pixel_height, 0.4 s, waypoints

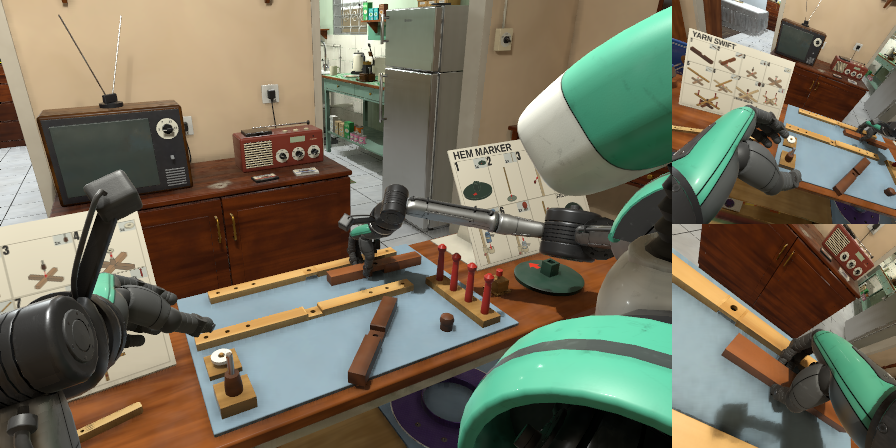R 52 522 934, 0 100 1, -44 -1 90, 24, tips 15 29 124, 23 68 125, 5 67 125, -10 40 61, -21 40 55. L -164 267 388, 47 61 64, 80 0 -60, 48, tips 15 -15 124, 21 -78 125, 4 -78 125, -12 -79 122, -27 -81 109. Base. Camera 552, -1 40 92, 100 2 0

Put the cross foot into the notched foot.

R362265035500500500485t505539480i498479493m500480491r500501496l500500497 L181313285500500500499t500500500i500500500m500500500r500500500 B500500500
